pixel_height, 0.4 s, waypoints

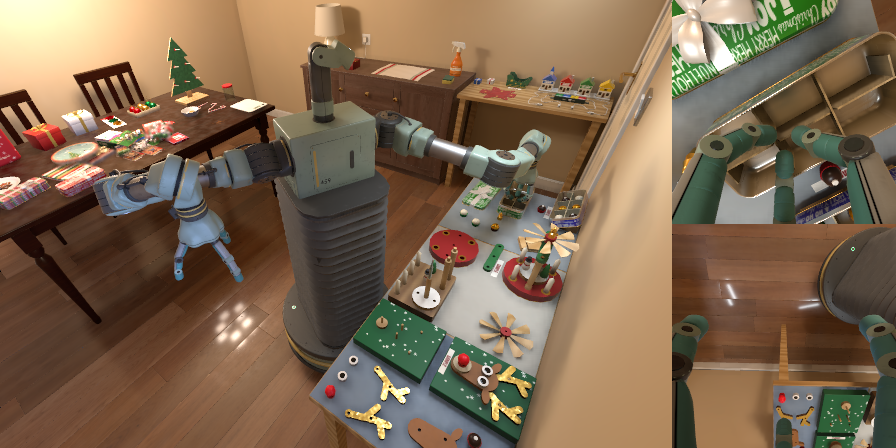R -321 565 549, 0 100 0, 91 0 42, 142, tips 0 -82 147, 71 41 147, -71 41 147. L 661 800 1068, 6 99 8, 59 -10 80, 18, tips 0 17 146, 15 -8 146, -15 -8 146. Base. Camera 849, -4 64 76, 100 6 0

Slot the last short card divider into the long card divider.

R214261284500500500500 L520189081500515500502t500500501i501499501m500499501 B500500500
